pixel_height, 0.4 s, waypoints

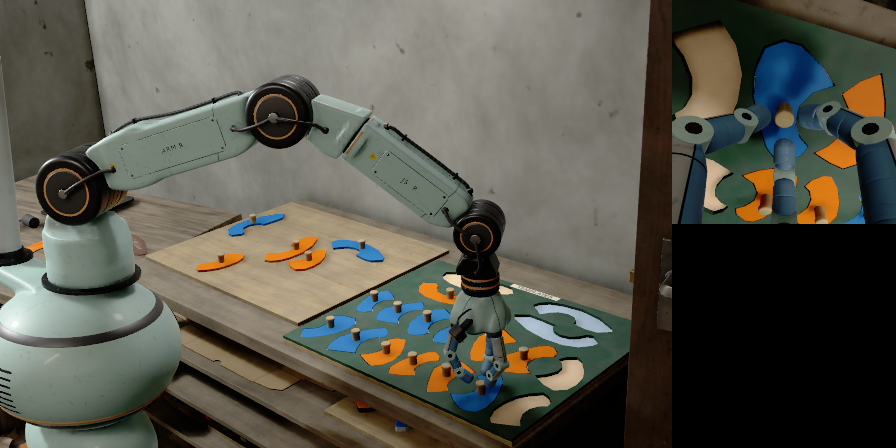R 187 767 1291, 0 100 -1, -49 1 87, 24, tips 0 -20 146, 18 10 146, -17 10 147. Base. Camera 817, -2 36 93, 100 6 0

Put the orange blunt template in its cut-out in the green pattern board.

R447340083500500500502t500499500i501501500m499501500 B500501500
